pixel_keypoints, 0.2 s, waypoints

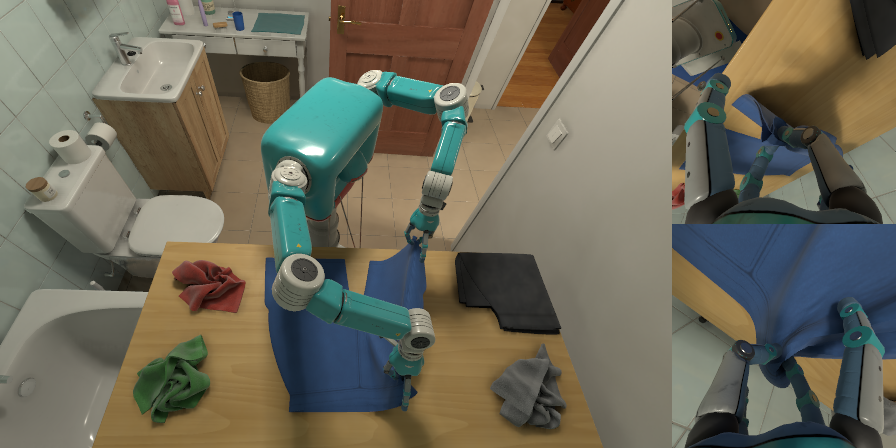R 170 404 860, -6 79 61, 100 6 2, 0, tips 0 -11 120, 75 0 121, 0 2 123, -75 0 122. L 257 58 1025, -9 77 64, 100 7 5, 0, tips 0 -1 120, 75 0 122, 0 -14 121, -75 0 122. Base. Camera 1881, 4 -57 -82

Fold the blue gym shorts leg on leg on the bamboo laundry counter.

R569683502558725494563725494t500530474i500500500m500460446r500500500 L589477500581524495575523495t500474473i500500500m500540459r501500500 B500500500
